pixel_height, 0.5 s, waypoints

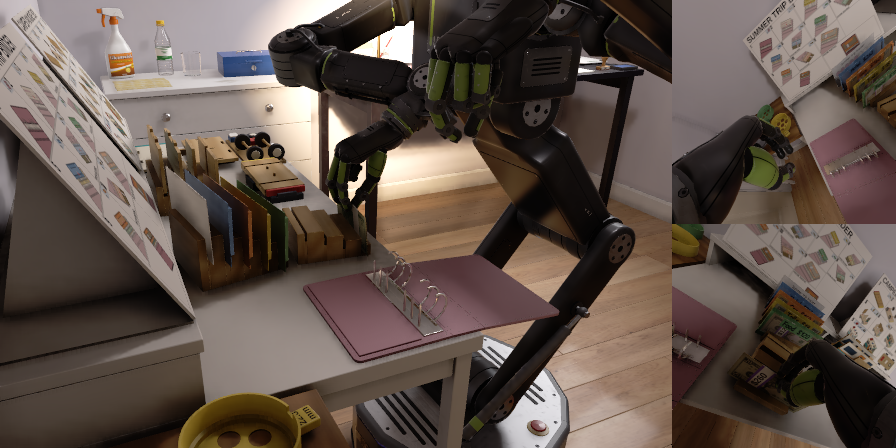R 28 347 861, -15 99 -5, -95 -16 -28, 0, tips 16 46 122, 21 57 125, 4 58 125, -10 40 66, -21 39 59. L 136 153 600, 0 100 0, 90 0 44, 11, tips 15 -34 124, 24 -60 125, 6 -61 125, -10 -40 66, -22 -39 59. Base. Camera 418, 0 41 91, 100 0 0

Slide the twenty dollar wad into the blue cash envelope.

R347148164500498501500t501514494i500493497m500495498r500500500l500500500 L460125265500500500499t500500500i500500500m500500500r500500499l500500500 B500500500
